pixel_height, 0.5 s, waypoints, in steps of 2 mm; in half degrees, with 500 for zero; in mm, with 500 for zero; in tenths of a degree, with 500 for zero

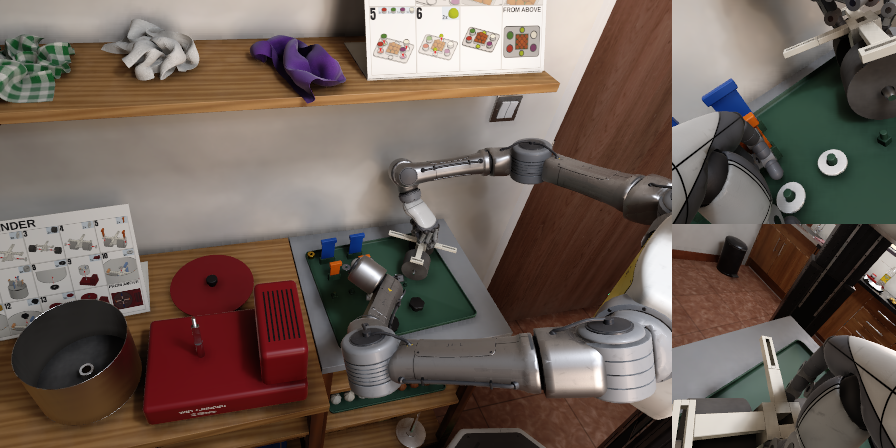R 337 1003 1038, 4 100 2, 61 -1 -79, 18, tips 15 28 133, 17 77 135, 7 48 68, -11 46 60. L 175 1077 910, 15 99 7, 10 5 -99, 24, tips 15 -23 122, 17 -79 123, 7 -47 78, -11 -44 69. Base. Camera 1915, 5 67 74, 100 -7 0

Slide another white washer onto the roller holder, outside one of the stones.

R421240457500500500485t499540482i506457481m500500500r500499501 L368283425500500500501t500501500i500500500m500500501r500500501 B500500500
